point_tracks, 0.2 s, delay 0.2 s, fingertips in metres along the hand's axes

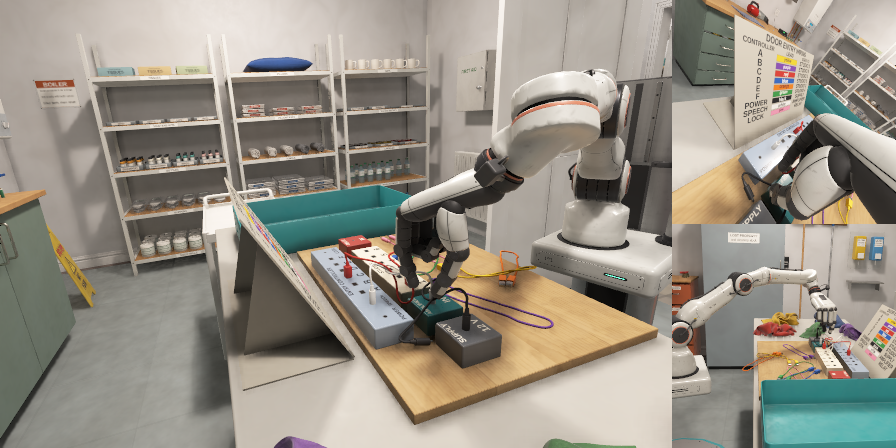R 143 92 581, -1 95 32, -68 -24 69, 10, tips 21 44 176, 22 89 179, 9 62 105, -14 58 93, -30 56 83. Base. Camera 388, -6 -96 -29
0: (431.4, 208.4, 0.543)
1: (432.7, 283.7, 0.571)
2: (416.6, 277.1, 0.592)
3 thumb: (0.021, 0.044, 0.176)
4 index: (0.022, 0.089, 0.179)
5 middle: (0.009, 0.062, 0.105)
6 ring: (-0.014, 0.058, 0.093)
7 little: (-0.030, 0.056, 0.083)
base: (0.000, 0.000, 0.000)

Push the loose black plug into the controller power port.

0: (430.7, 224.2, 0.550)
1: (432.3, 297.0, 0.581)
2: (417.8, 289.6, 0.603)
4 index: (0.022, 0.091, 0.178)
5 middle: (0.009, 0.063, 0.105)
6 ring: (-0.014, 0.057, 0.094)
7 little: (-0.030, 0.055, 0.085)
